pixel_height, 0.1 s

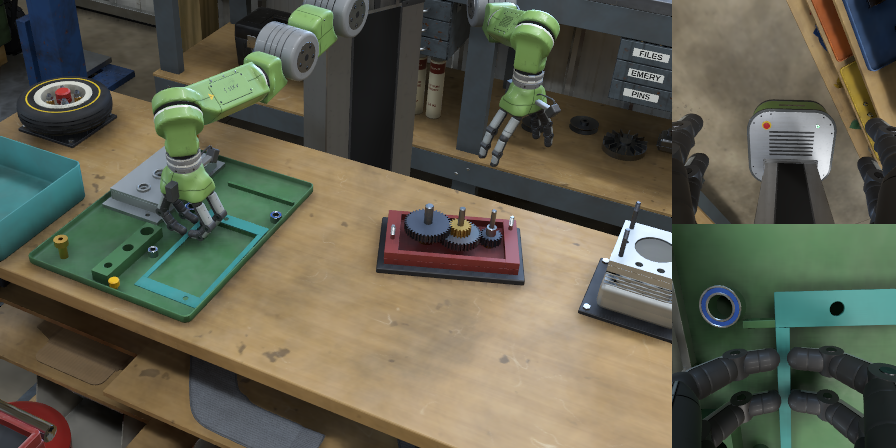R -242 974 1285, 2 100 4, 89 0 -46, 5, tips 18 -10 130, 18 10 131, -18 10 131, -18 -10 131. L 395 953 1565, 0 100 0, -84 0 -54, 126, tips 18 74 147, 18 -74 147, -18 -74 147, -18 74 147. Base. Camera 984, 1 60 80, 100 -2 0

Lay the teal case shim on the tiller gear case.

R196231010500500500495t500504498i500492496m500492496r500508495 L515146031 B500500500
